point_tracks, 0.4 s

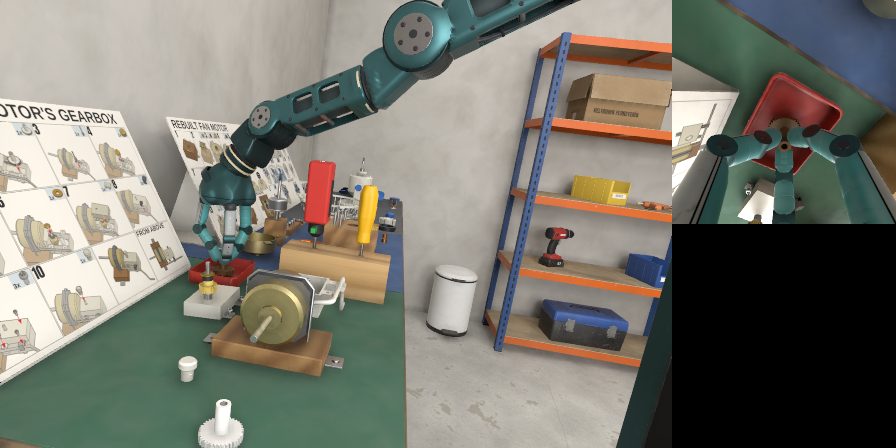R -199 54 775, -11 98 19, 98 14 -12, 8, tips 0 -12 152, 11 6 151, -11 6 152. Camera 1077, 13 -97 -20
0: (227.1, 186.1, 0.752)
1: (215.1, 252.2, 0.777)
2: (230.2, 254.5, 0.773)
3: (0.000, -0.012, 0.152)
4: (0.011, 0.006, 0.151)
5: (-0.011, 0.006, 0.152)

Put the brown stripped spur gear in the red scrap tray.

0: (227.1, 189.3, 0.753)
1: (217.4, 255.6, 0.777)
2: (228.1, 257.2, 0.775)
3: (0.000, -0.007, 0.149)
4: (0.005, 0.003, 0.148)
5: (-0.002, 0.001, 0.147)
